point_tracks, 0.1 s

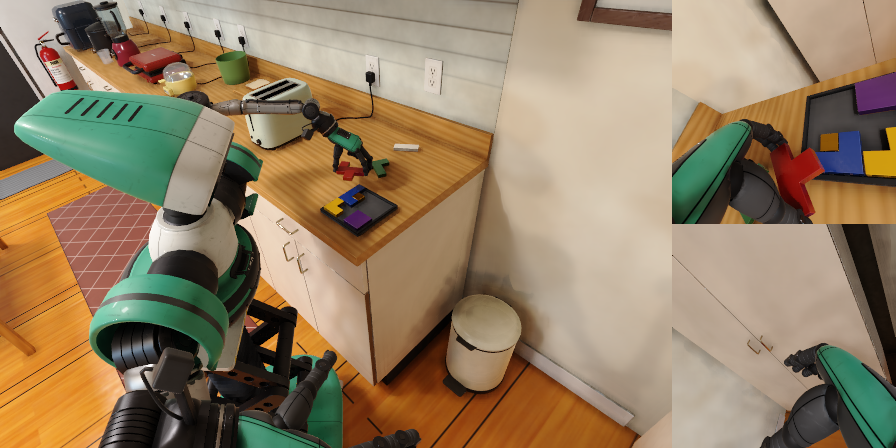R 31 187 401, 69 -23 68, 68 52 -52, 96, tips 15 -12 123, 21 106 124, 4 106 125, -13 107 122, -28 104 102. L 48 -170 1177, 13 73 67, -95 -10 30, 85, tips 15 5 125, 24 -95 126, 7 -95 126, -10 -42 56, -22 -42 51. Base. Camera 737, -11 -74 -66
0: (273.5, 475.0, 0.320)
1: (327.5, 359.4, 0.431)
2: (406.2, 442.0, 0.371)
3: (0.015, -0.012, 0.123)
4: (0.021, 0.106, 0.124)
5: (0.004, 0.106, 0.125)
6: (-0.013, 0.107, 0.122)
7: (-0.028, 0.104, 0.102)
10: (346.3, 134.6, 1.097)
11: (334.5, 167.7, 1.193)
12: (366.8, 169.8, 1.162)
13: (0.015, 0.005, 0.125)
14: (0.024, -0.095, 0.126)
15: (0.007, -0.095, 0.126)
16: (-0.010, -0.042, 0.056)
17: (-0.022, -0.042, 0.051)
base: (0.000, 0.000, 0.000)

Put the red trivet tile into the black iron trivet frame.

0: (274.0, 475.2, 0.320)
1: (327.8, 359.5, 0.431)
2: (406.6, 442.2, 0.371)
10: (348.4, 140.5, 1.077)
11: (340.2, 171.6, 1.178)
12: (365.0, 178.6, 1.134)
13: (0.016, -0.008, 0.127)
14: (0.023, -0.087, 0.126)
15: (0.007, -0.087, 0.126)
16: (-0.011, -0.042, 0.056)
17: (-0.021, -0.041, 0.052)
